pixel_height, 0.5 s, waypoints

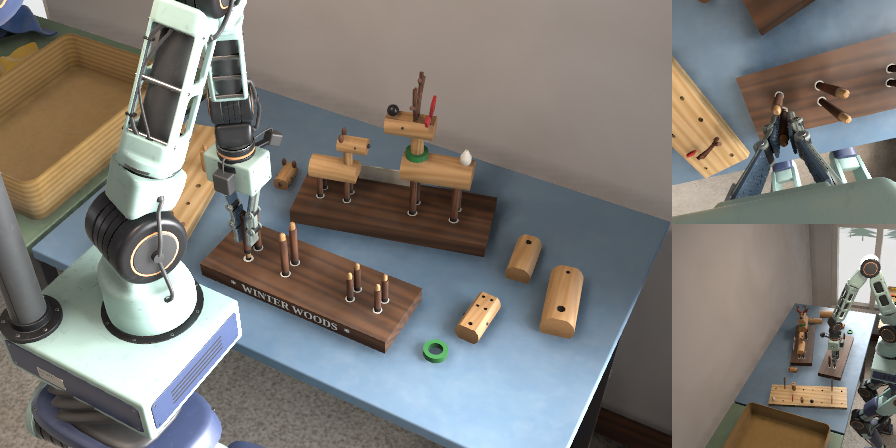R -182 1111 1182, 0 100 0, 87 0 -49, 12. Base. Camera 1208, -1 68 73, 100 2 0

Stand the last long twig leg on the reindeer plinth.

R245235086500500500488 B500500500
